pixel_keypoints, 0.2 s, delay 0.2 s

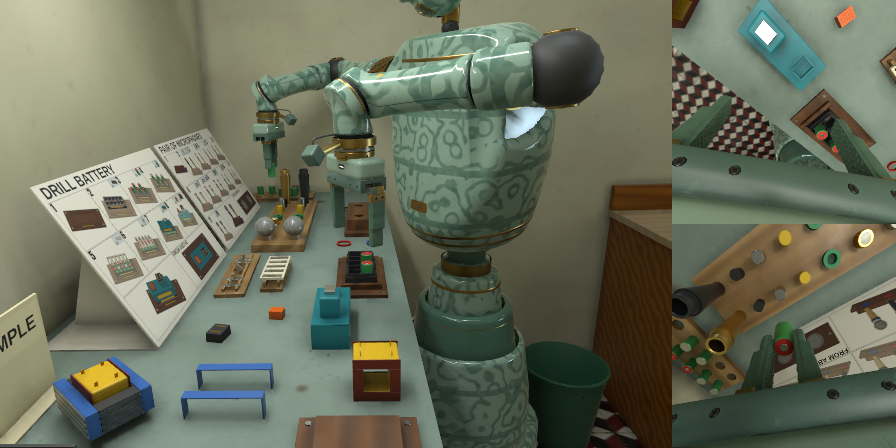R -193 -179 1439, 2 96 29, -35 28 -89, 21. L 34 8 796, 4 96 29, -47 -24 85, 110. Base. Camera 1198, -3 -96 -29

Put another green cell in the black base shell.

R441353432445417427442419439 L517398500 B500500500
